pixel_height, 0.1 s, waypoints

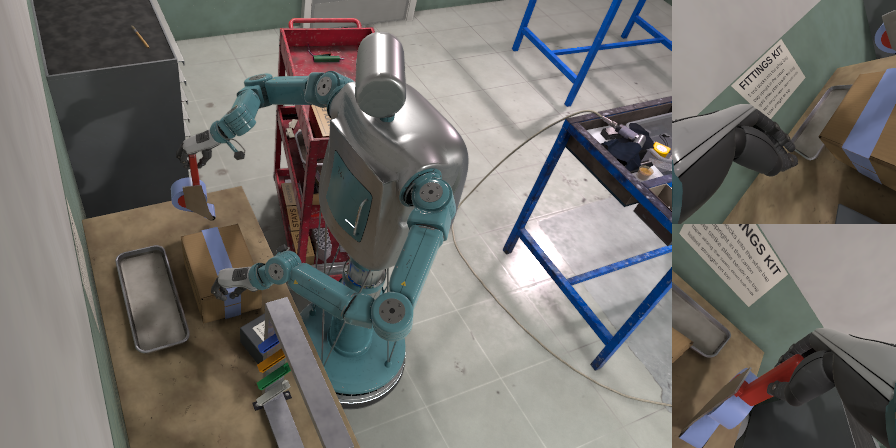R -288 1231 1324, -20 96 17, -96 -16 -22, 16, tips 16 30 124, 22 60 125, 5 62 125. L -137 1296 916, -17 98 9, 98 17 -2, 4, tips 15 -37 124, 22 -56 125, 4 -56 125. Base. Camera 1526, 8 73 67, 99 -11 0

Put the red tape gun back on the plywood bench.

R190163275501498500485t504538482i498477490m500490495 L228293230499500500501t500500500i500500500m500500500 B500500500
